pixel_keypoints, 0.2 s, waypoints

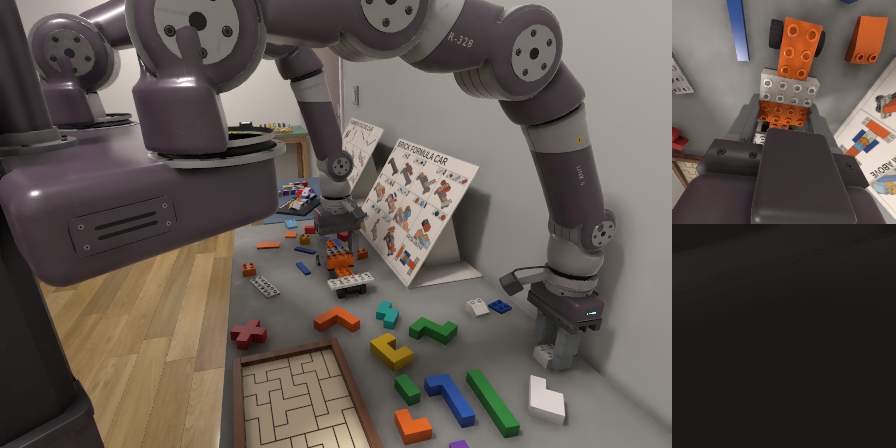R 352 209 610, 3 93 36, 21 35 -91, 31. L 6 79 875, 4 93 37, 95 -15 28, 63. Base. Camera 447, -3 -93 -37

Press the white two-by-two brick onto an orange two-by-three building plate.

R728594501709684478718695525 L499484505515551503486560506 B500500500
